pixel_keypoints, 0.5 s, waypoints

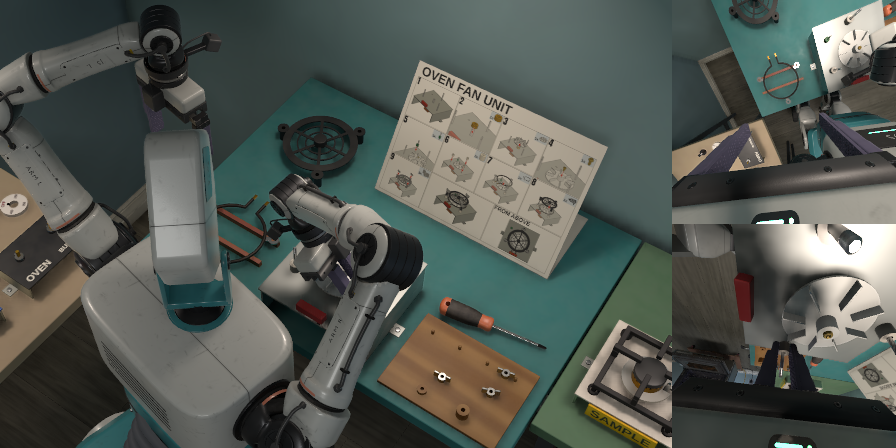R 54 143 1755, 50 74 45, 50 -68 54, 18. L -270 -136 1677, -1 62 79, 69 57 -45, 128. Base. Camera 2419, 1 -62 -79

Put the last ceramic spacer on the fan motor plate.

R496547502522632500536603504 L336308500 B500500500
